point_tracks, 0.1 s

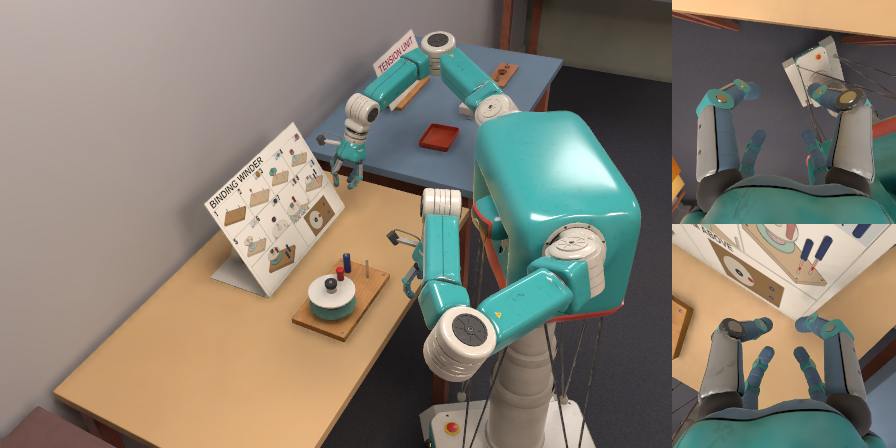R 20 -119 1916, -23 84 49, 66 -24 71, 38, tips 0 -26 123, 25 0 123, 0 26 123, -26 0 124. L 193 131 1426, -1 76 65, -36 -61 71, 69, tips 0 41 123, 41 0 123, 0 -41 123, -41 0 123. Base. Camera 1216, -7 -78 -62
0: (352.9, 140.7, 1.857)
1: (335.4, 181.9, 1.895)
2: (349.1, 177.7, 1.937)
3: (0.000, -0.026, 0.123)
4: (0.025, 0.000, 0.123)
5: (0.000, 0.026, 0.123)
6: (-0.026, 0.000, 0.124)
10: (434.8, 243.6, 1.348)
11: (419.2, 272.7, 1.457)
12: (439.3, 302.0, 1.394)
13: (0.000, 0.041, 0.123)
14: (0.041, 0.000, 0.123)
15: (0.000, -0.041, 0.123)
16: (-0.041, 0.000, 0.123)
base: (0.000, 0.000, 0.000)

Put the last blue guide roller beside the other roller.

0: (350.1, 128.6, 1.898)
1: (333.2, 169.5, 1.933)
2: (345.5, 165.4, 1.977)
4: (0.026, 0.000, 0.123)
6: (-0.026, 0.000, 0.123)
10: (434.8, 243.6, 1.348)
11: (419.1, 272.7, 1.458)
12: (439.3, 302.2, 1.394)
13: (0.000, 0.042, 0.123)
15: (0.000, -0.042, 0.123)
